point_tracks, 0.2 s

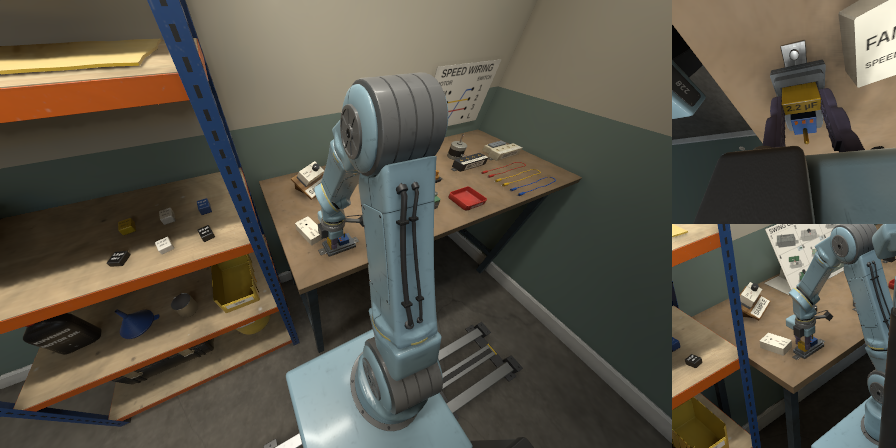R -8 64 711, 0 71 71, -41 -64 65, 35. Camera 595, 0 -70 -71
0: (332.2, 215.5, 0.627)
1: (336.0, 249.3, 0.694)
2: (329.0, 237.3, 0.729)

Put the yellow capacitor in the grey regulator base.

0: (332.3, 216.8, 0.630)
1: (335.3, 249.1, 0.701)
2: (329.7, 239.4, 0.729)
